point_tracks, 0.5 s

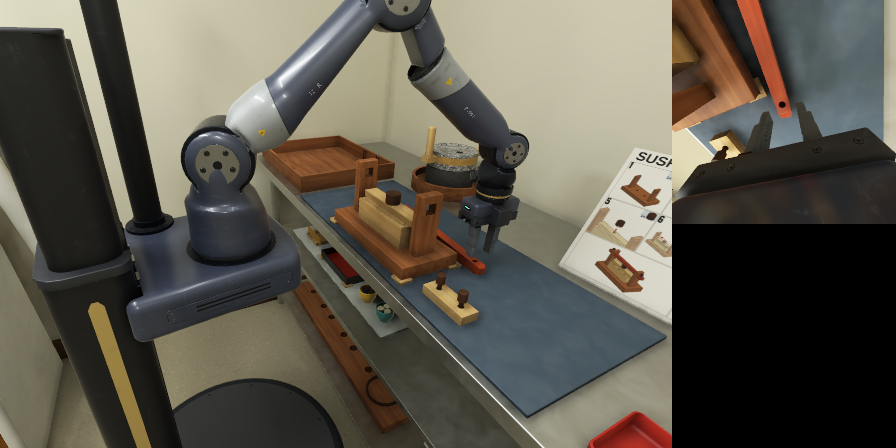R 312 54 805, -2 89 46, 93 -15 32, 37. Base. Camera 471, 2 -89 -46
0: (490.6, 197.0, 0.750)
1: (468.2, 250.2, 0.796)
2: (489.3, 245.8, 0.814)
base: (0.000, 0.000, 0.000)

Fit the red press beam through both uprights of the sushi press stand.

0: (489.6, 196.6, 0.750)
1: (467.3, 249.7, 0.796)
2: (488.4, 245.4, 0.814)
